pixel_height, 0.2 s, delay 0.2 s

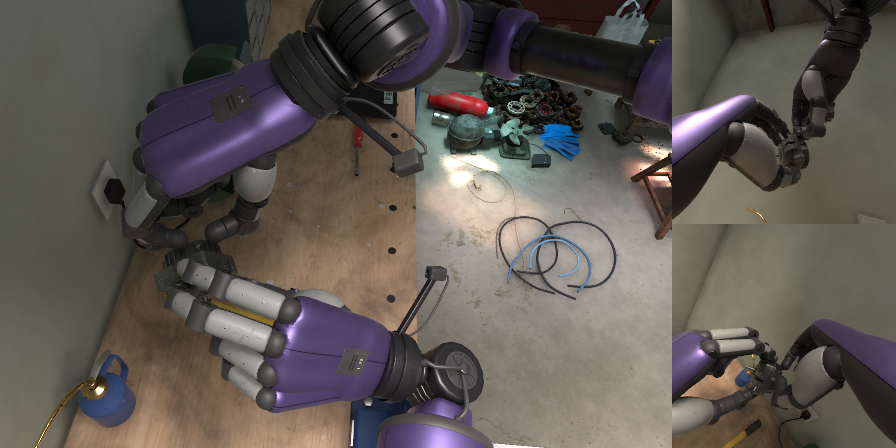R -159 552 367, -27 96 -3, -90 -26 -36, 5, tips 29 59 196, 31 105 198, 10 76 130, -17 71 115, -37 69 104. L -141 592 326, -88 11 46, 35 81 47, 70, tips 25 -32 218, 42 -130 219, 10 -126 219, -18 -75 98, -39 -73 89. Camera 981, 3 81 58, 100 -3 0

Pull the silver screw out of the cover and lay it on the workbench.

R197246426500501500499t500500500i500500500m501500500r500500500l500500500 L209282390500500500485t506449487i496527494m500520494r499499500l501501500
